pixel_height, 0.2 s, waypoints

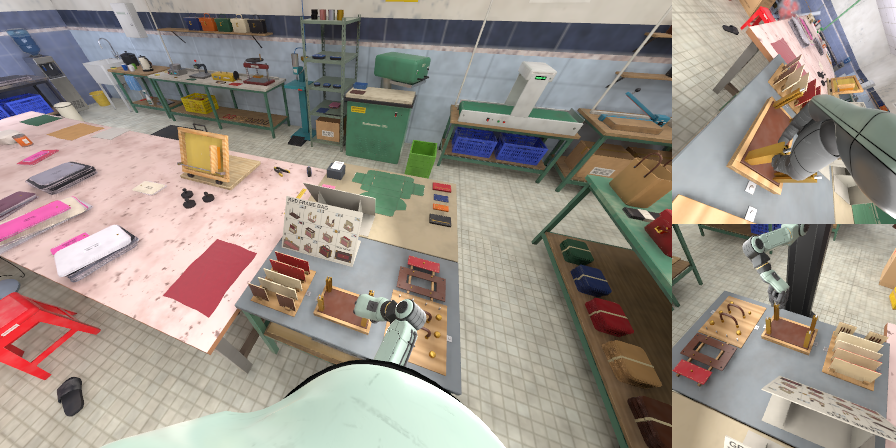R 117 882 360, 8 96 26, -92 -3 39, 9, tips 19 36 148, 22 75 151, 8 54 76, -13 52 68. Base. Head 23 46. Camera 1009, 0 72 70, 100 0 0

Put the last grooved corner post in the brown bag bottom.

R365314127500500500501t500498500i499502500m500499500r500499500 B500500500
